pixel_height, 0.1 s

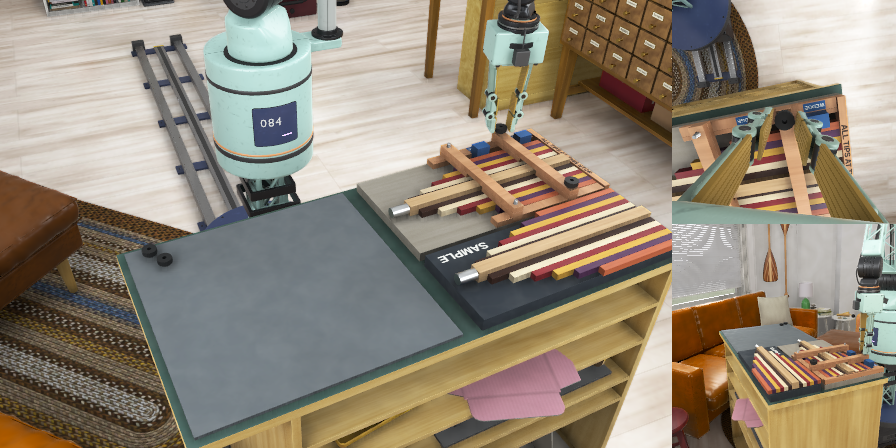R 401 828 1482, 0 100 1, 99 0 11, 35. Camera 927, 0 61 79, 100 0 0

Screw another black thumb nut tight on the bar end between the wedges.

R501120098500459500500
